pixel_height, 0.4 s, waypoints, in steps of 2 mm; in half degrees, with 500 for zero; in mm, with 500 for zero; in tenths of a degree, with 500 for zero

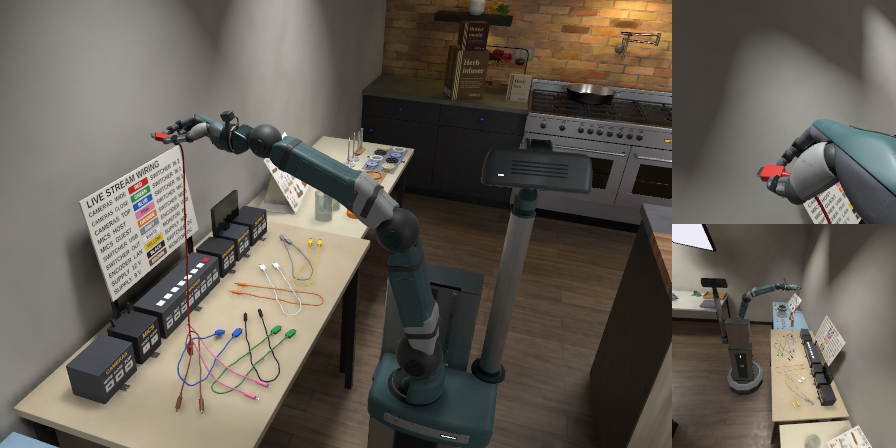R -377 438 1211, -93 24 -27, -32 -20 93, 6, tips 15 32 124, 15 61 125, 7 45 62. Base. Camera 2043, 2 48 88, 100 -3 0

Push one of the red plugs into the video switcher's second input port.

R158104843504496514494t503527489i505473488m500500500 B500500500
